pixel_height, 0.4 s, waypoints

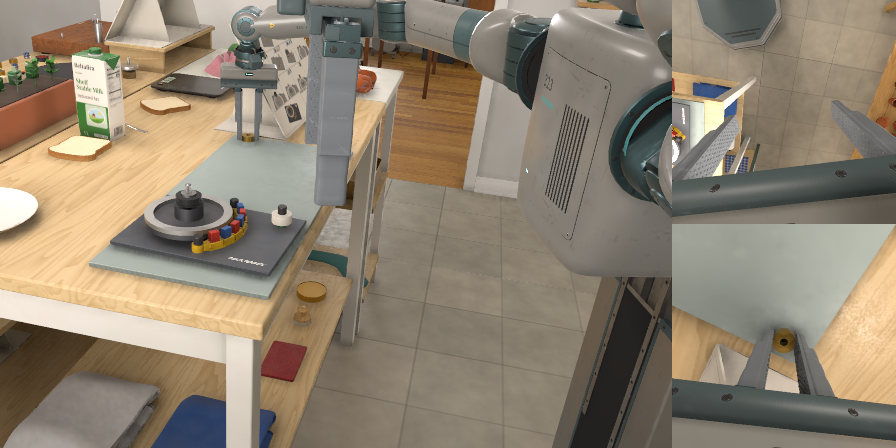R -173 541 1513, 0 100 0, -99 0 -12, 29. L 4 212 546, 0 100 0, 9 0 -100, 128. Base. Camera 565, 3 45 89, 100 -7 0

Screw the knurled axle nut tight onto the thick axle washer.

R245124053500486500471 L322157353500500500500 B500500500
